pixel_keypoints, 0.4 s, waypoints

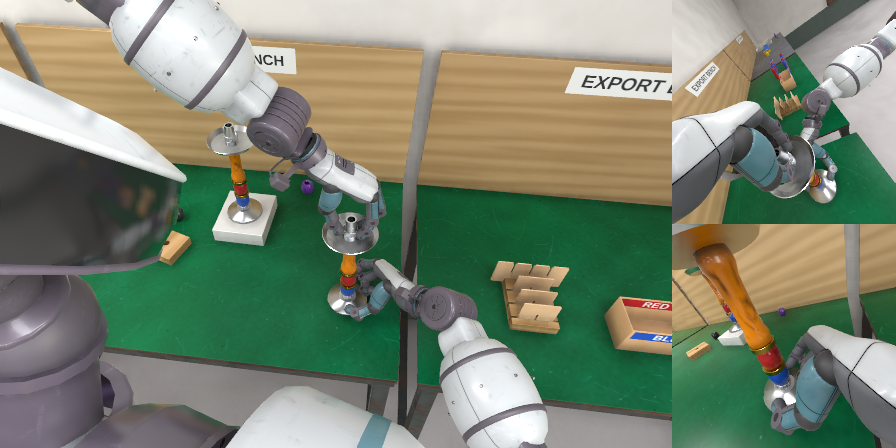R 29 160 1011, -78 41 47, 3 -73 68, 37, tips 22 18 143, 22 98 144, 9 54 93. L 27 6 845, 0 69 73, -100 2 -3, 22, tips 22 -37 153, 34 -78 155, 9 -80 154. Base. Camera 865, 1 -69 -73

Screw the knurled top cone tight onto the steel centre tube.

R555579506512621508512594503t495502500i498498501m500500500 L515431502506501505520503500t500494499i499504499m500503499 B500500500
